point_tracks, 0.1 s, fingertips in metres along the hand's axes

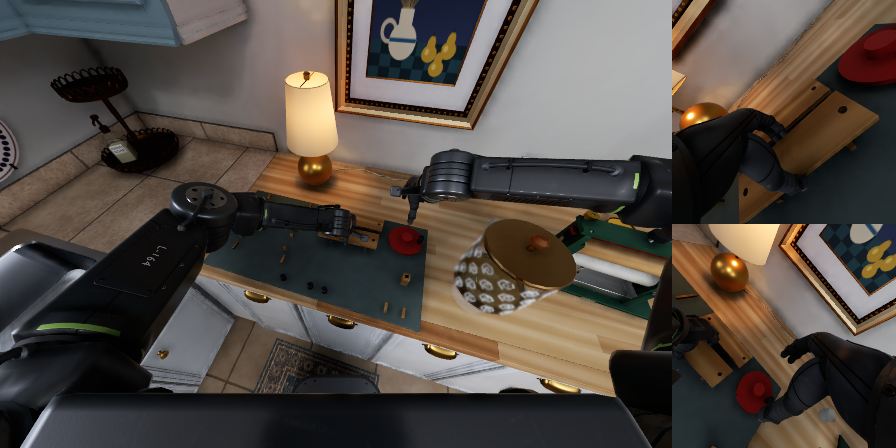R 182 -42 559, 0 62 78, 12 -78 62, 70, tips 13 -2 104, 20 81 106, 5 81 105, -8 34 56, -18 32 50. L 42 33 759, 1 61 79, -30 76 -58, 53, tips 14 -4 105, 20 -70 105, 6 -70 105, -9 -36 47, -18 -35 42. Base. Head 0 52. Camera 666, 0 -61 -79
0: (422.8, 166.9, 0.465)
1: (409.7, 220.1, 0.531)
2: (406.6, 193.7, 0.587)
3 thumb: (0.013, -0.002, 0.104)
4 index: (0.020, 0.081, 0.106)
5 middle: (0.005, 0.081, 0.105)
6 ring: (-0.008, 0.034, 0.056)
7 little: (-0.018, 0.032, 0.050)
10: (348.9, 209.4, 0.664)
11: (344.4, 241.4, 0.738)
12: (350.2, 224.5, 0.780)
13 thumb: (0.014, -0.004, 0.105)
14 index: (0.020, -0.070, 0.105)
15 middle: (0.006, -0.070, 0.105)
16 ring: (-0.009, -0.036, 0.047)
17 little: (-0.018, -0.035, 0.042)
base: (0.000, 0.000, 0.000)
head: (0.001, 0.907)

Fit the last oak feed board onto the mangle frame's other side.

0: (401.2, 173.4, 0.524)
1: (390.9, 220.4, 0.591)
2: (391.1, 196.3, 0.646)
6 ring: (-0.009, 0.034, 0.055)
10: (334.1, 203.0, 0.641)
11: (331.5, 234.9, 0.719)
12: (337.2, 221.3, 0.753)
13 thumb: (0.015, -0.022, 0.104)
14 index: (0.019, -0.061, 0.104)
15 middle: (0.005, -0.062, 0.104)
16 ring: (-0.009, -0.036, 0.046)
